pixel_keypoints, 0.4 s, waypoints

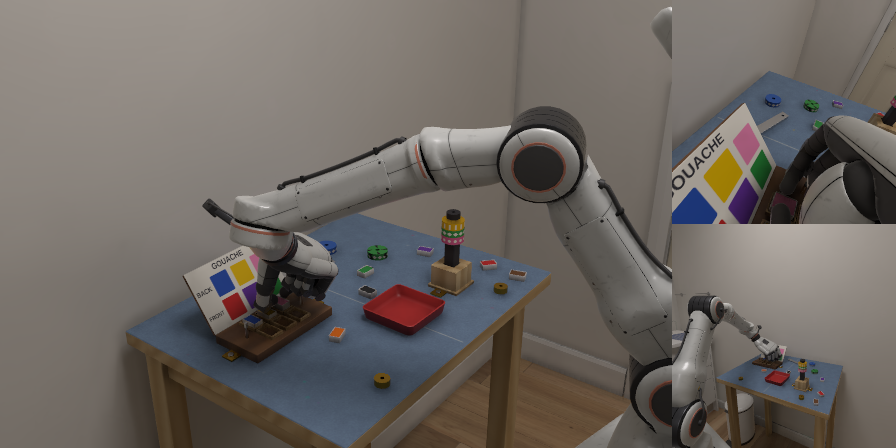R -100 138 1400, -23 77 59, 63 -35 69, 5, tips 24 46 155, 26 81 157, 9 64 89, -14 61 80, -31 59 72. Camera 739, -3 -91 -42

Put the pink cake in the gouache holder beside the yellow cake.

R457541501440619502447612499t500507497i501493497m500500500r500500500l501500500
